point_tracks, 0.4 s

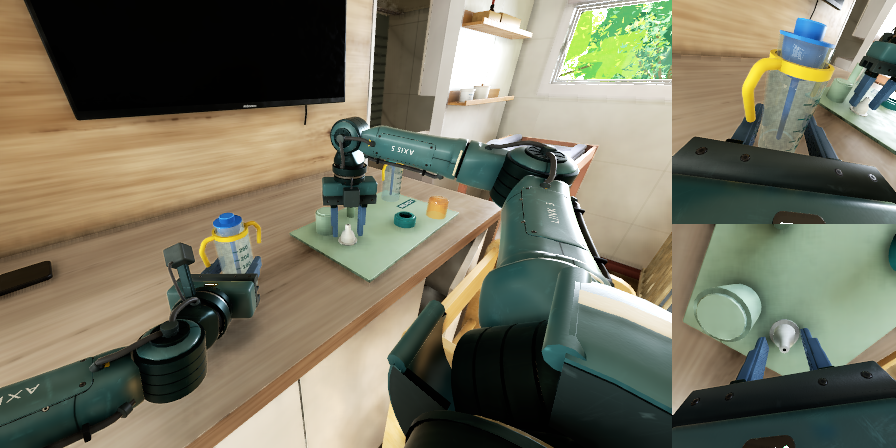R 27 14 602, 0 88 47, 100 -4 8, 46. L -174 72 472, -2 -33 94, 100 0 2, 55. Base. Head -49 29. Camera 337, 0 -88 -48
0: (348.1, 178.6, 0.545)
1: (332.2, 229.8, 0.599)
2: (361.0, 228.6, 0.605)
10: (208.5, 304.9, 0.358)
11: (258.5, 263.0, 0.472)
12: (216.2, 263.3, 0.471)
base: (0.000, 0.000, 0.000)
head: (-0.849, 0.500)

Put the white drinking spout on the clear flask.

0: (348.1, 183.0, 0.550)
1: (332.2, 233.3, 0.605)
2: (360.7, 232.1, 0.610)
10: (208.4, 305.7, 0.359)
11: (254.6, 263.8, 0.473)
12: (219.9, 264.1, 0.472)
